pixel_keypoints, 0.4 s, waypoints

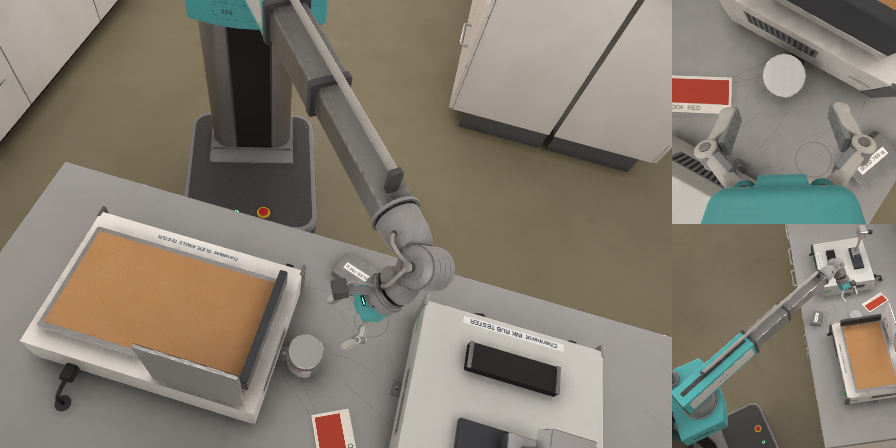R 1 167 891, -67 52 53, -27 -84 48, 70. Camera 1010, 10 -53 -85

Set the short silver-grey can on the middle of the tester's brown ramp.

R542634596501710590489642586
